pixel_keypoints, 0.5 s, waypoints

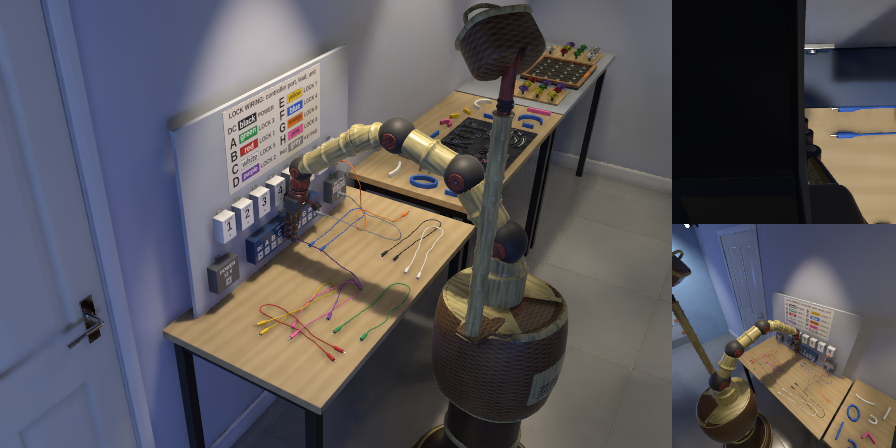R -155 36 2442, -14 79 60, 52 -45 73, 10. Base. Camera 1453, 1 -84 -54

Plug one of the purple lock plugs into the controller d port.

R460472500453518497459509502 B500500500
